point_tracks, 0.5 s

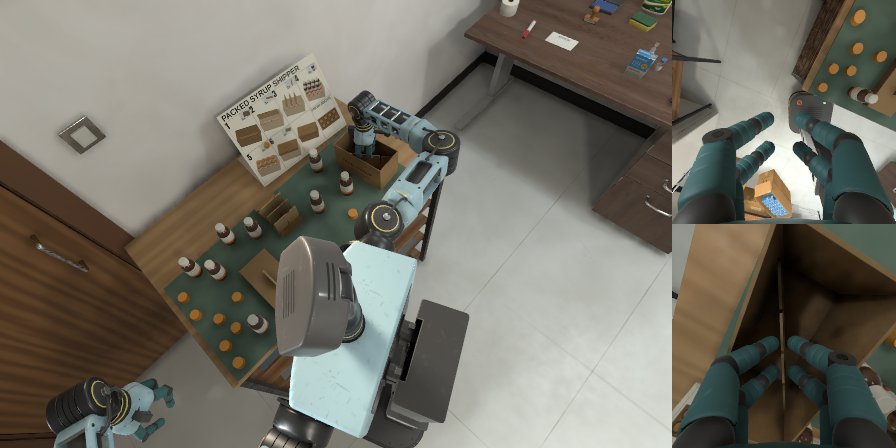R 106 -252 1307, 12 46 88, -22 88 -42, 8, tips 19 -13 131, 19 12 131, -19 12 131, -19 -13 132. L -373 387 779, 12 46 88, 36 -84 39, 20, tips 19 18 131, 19 -18 131, -19 -18 131, -19 18 131. Base. Camera 1148, -12 -46 -88
0: (363.2, 127.7, 1.201)
1: (366.0, 147.9, 1.313)
2: (364.5, 154.3, 1.301)
3: (0.019, -0.013, 0.131)
4: (0.019, 0.012, 0.131)
5: (-0.019, 0.012, 0.131)
6: (-0.019, -0.013, 0.132)
10: (120.2, 406.5, 0.673)
11: (161.4, 398.5, 0.787)
12: (150.9, 418.2, 0.771)
13: (0.019, 0.018, 0.131)
14: (0.019, -0.018, 0.131)
15: (-0.019, -0.018, 0.131)
16: (-0.019, 0.018, 0.131)
base: (0.000, 0.000, 0.000)

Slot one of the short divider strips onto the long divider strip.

0: (361.7, 119.6, 1.167)
1: (364.7, 140.7, 1.279)
2: (363.0, 147.8, 1.266)
3: (0.019, -0.015, 0.131)
4: (0.019, 0.015, 0.131)
5: (-0.019, 0.015, 0.131)
6: (-0.019, -0.015, 0.131)
10: (120.2, 406.6, 0.673)
11: (161.4, 398.5, 0.787)
12: (150.9, 418.3, 0.771)
14: (0.019, -0.019, 0.131)
15: (-0.019, -0.019, 0.131)
16: (-0.019, 0.019, 0.131)
